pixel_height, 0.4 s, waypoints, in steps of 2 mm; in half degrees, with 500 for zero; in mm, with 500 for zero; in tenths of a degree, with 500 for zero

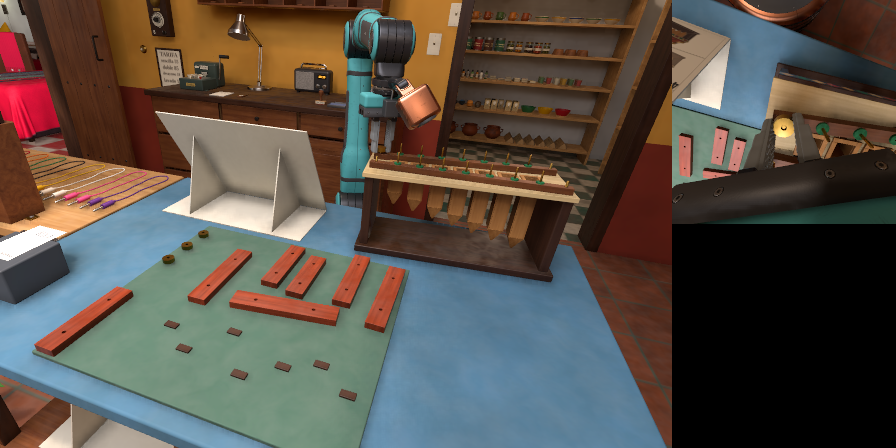R 118 240 857, 0 100 0, 97 0 22, 22. Base. Camera 1248, 2 47 88, 100 -4 0

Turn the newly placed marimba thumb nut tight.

R380146504500617500494 B500500500
